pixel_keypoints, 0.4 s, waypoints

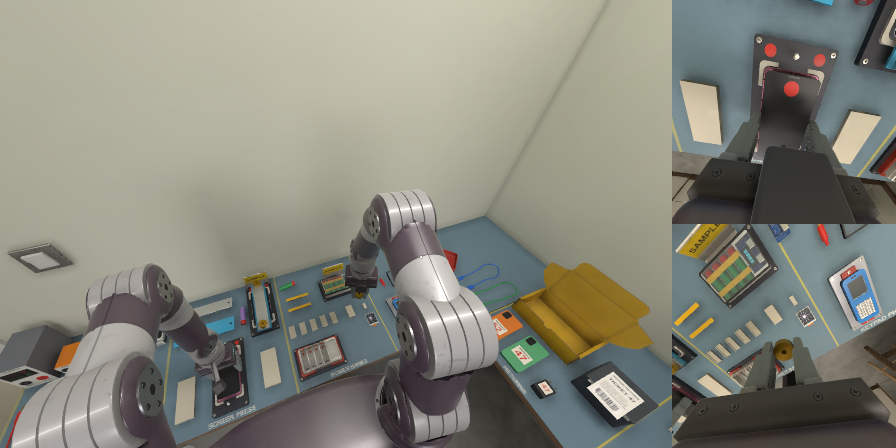R 76 228 801, 0 73 69, 100 5 -6, 26. L -336 448 749, -1 73 69, 94 -23 26, 64. Base. Camera 884, 0 -72 -69

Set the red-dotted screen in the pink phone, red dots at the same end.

R524569499516601499527602500 L379697512404710509379723513 B500500500
